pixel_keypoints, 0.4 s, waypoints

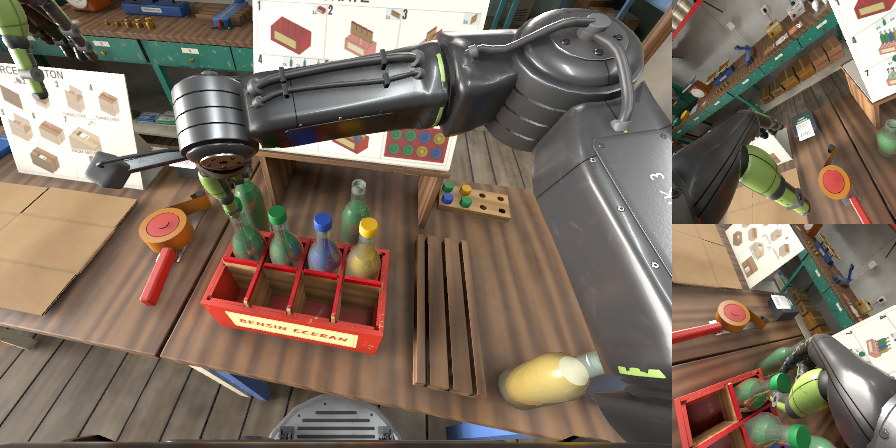R -172 -34 460, 0 62 78, -50 -68 54, 13, tips 15 27 124, 16 67 125, 7 45 66, -10 42 58, -21 41 53. L -385 -219 406, 0 62 78, 1 78 -62, 96, tips 15 12 123, 21 -106 124, 4 -106 125, -13 -107 122, -28 -104 102. Base. Head 0 52. Camera 600, 0 -62 -79

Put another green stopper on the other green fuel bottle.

R367373504397480499390457507t500496500i500504500m500500500r500500500l501500500 L150117501 E500500
